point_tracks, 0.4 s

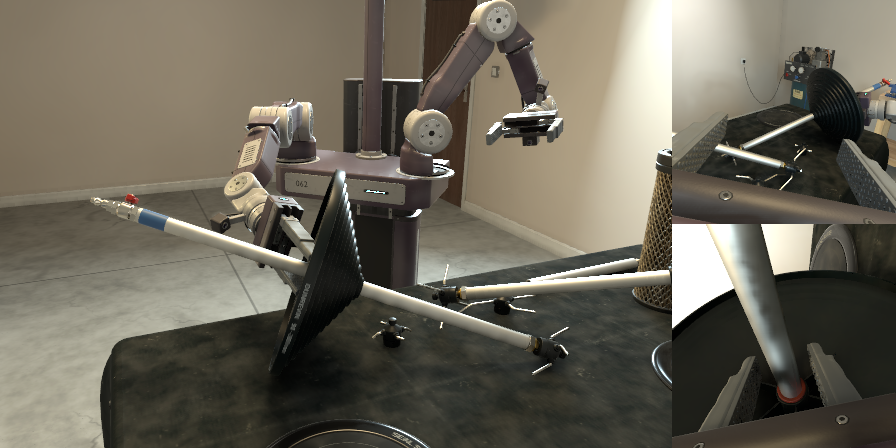R -43 70 776, 46 47 -75, -33 88 35, 48. L 382 -181 1097, -48 37 -79, -86 -3 51, 110. Camera 465, 0 -95 -32
0: (275.0, 231.4, 0.867)
1: (312.7, 250.6, 0.764)
2: (298.5, 289.8, 0.788)
10: (529.6, 123.5, 1.192)
11: (487.1, 137.6, 1.130)
12: (552.0, 134.3, 1.064)

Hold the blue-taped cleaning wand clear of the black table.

0: (275.0, 231.4, 0.866)
1: (308.2, 262.4, 0.771)
2: (302.4, 278.5, 0.781)
10: (529.8, 123.6, 1.192)
11: (487.2, 137.7, 1.130)
12: (552.1, 134.3, 1.064)
